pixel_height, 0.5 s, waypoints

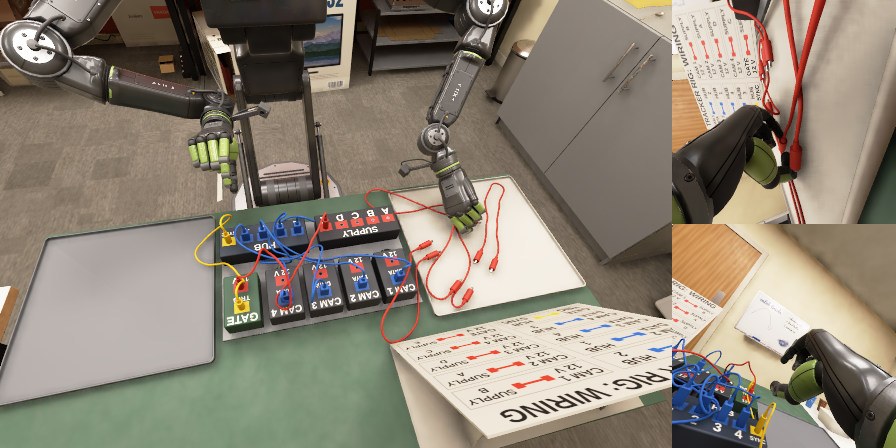R -175 451 394, 23 49 -84, 6 -87 -49, 19, tips 15 23 124, 15 70 125, 6 44 75, -10 40 66, -22 39 59. L 366 619 444, 75 64 -16, 21 0 98, 14, tips 17 -27 106, 17 -67 108, 6 -43 74, -10 -40 66, -21 -39 60. Base. Camera 625, 4 82 56, 100 -5 0

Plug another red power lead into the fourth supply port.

R229183174500500500499t500500500i500500500m500499500r500500500l500500500 L471220005500500500492t500495501i501507500m500500500l500500499 B500500500
